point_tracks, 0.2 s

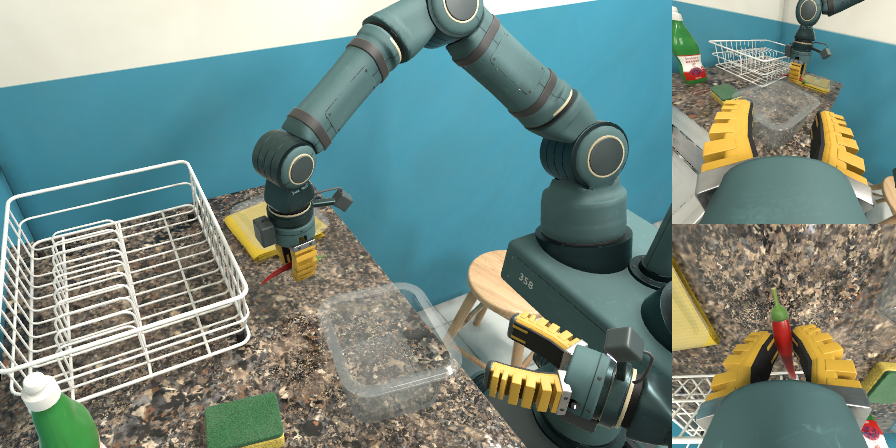R -64 64 816, 4 78 62, 51 52 -69, 15. L 195 144 570, -83 -27 49, 56 -50 66, 59. Camera 620, 0 -80 -60
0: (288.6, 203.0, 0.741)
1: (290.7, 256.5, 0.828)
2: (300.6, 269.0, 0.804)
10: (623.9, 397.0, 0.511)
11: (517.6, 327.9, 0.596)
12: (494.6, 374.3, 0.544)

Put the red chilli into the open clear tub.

0: (294.1, 185.8, 0.701)
1: (295.8, 243.6, 0.788)
2: (308.2, 254.3, 0.768)
10: (624.0, 397.1, 0.511)
11: (517.4, 328.3, 0.596)
12: (494.8, 374.0, 0.544)
